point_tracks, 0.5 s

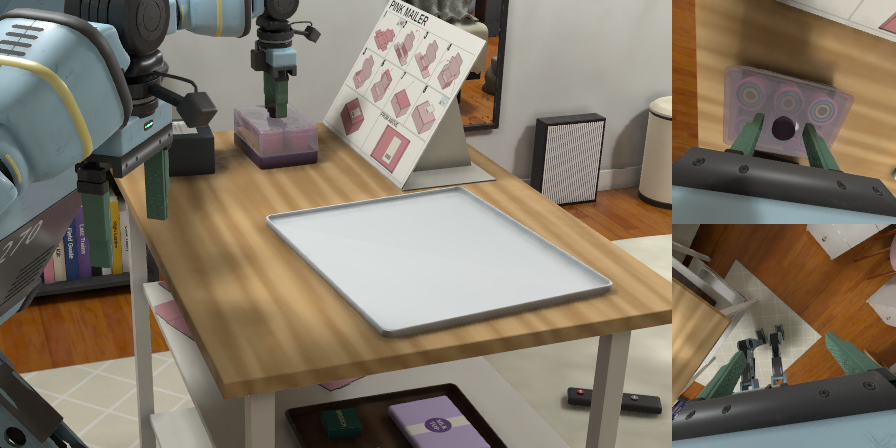R -196 5 1042, -2 92 38, -28 37 -89, 110. L -116 -226 2101, -2 92 38, 38 36 -85, 55. Base. Camera 698, 2 -92 -38
0: (122.5, 107.3, 0.996)
1: (158.2, 204.4, 1.100)
2: (97.8, 254.7, 0.984)
10: (274.3, 44.6, 2.055)
11: (281.2, 111.2, 2.070)
12: (268.4, 100.8, 2.133)
base: (0.000, 0.000, 0.000)

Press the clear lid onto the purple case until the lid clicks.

0: (122.4, 107.7, 0.995)
1: (158.1, 204.7, 1.099)
2: (97.7, 255.2, 0.984)
10: (268.2, 2.8, 2.003)
11: (275.2, 71.4, 2.017)
12: (262.2, 62.0, 2.081)
